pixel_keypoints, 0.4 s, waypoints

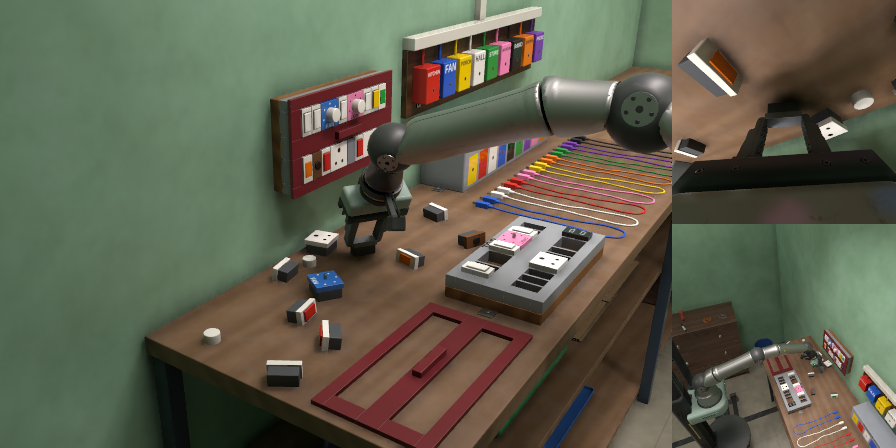R 49 21 1262, -17 62 77, -93 15 -33, 44. Base. Camera 546, -1 -92 -39

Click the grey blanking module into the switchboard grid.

R567421470570490468540494476 B500501500
